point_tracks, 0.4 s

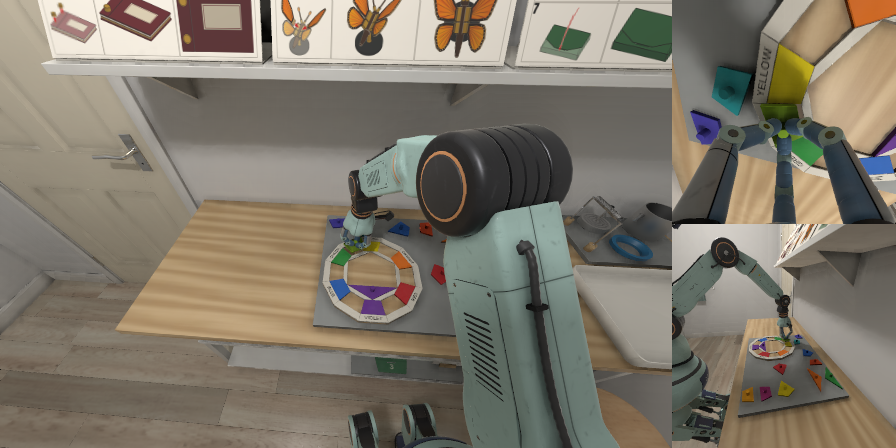R 65 58 774, -4 62 79, -34 73 -59, 7, tips 0 -12 146, 9 5 146, -10 6 146. Base. Camera 660, 0 -69 -72
0: (359.2, 217.4, 0.680)
1: (356.1, 237.8, 0.782)
2: (353.7, 244.2, 0.766)
3: (0.000, -0.012, 0.146)
4: (0.009, 0.005, 0.146)
5: (-0.010, 0.006, 0.146)
base: (0.000, 0.000, 0.000)

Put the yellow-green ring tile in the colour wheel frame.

0: (358.7, 218.4, 0.681)
1: (354.8, 239.5, 0.781)
2: (353.2, 244.3, 0.769)
3: (0.000, 0.003, 0.138)
4: (-0.010, -0.006, 0.133)
5: (0.010, -0.004, 0.133)
